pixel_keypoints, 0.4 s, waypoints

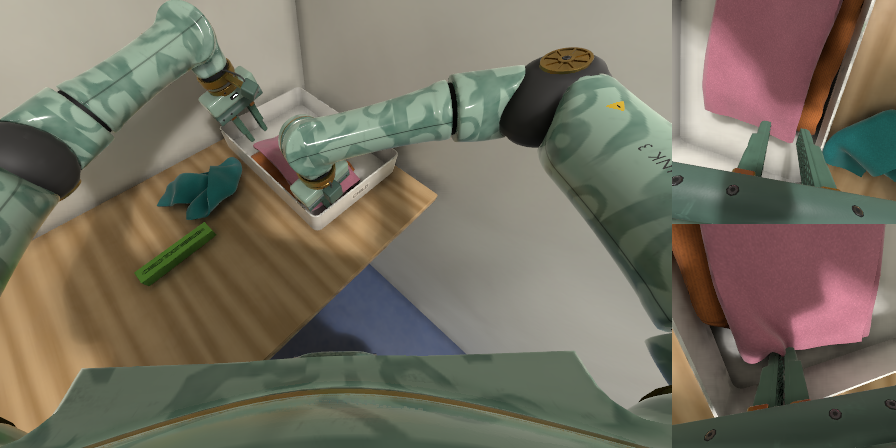R -19 -55 554, 11 30 95, 71 -69 13, 4. L -193 -225 574, 21 38 90, -71 69 -13, 30. Base. Camera 484, 0 -50 -87

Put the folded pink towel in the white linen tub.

R476411434487452454493443449 L388292499 B500500499
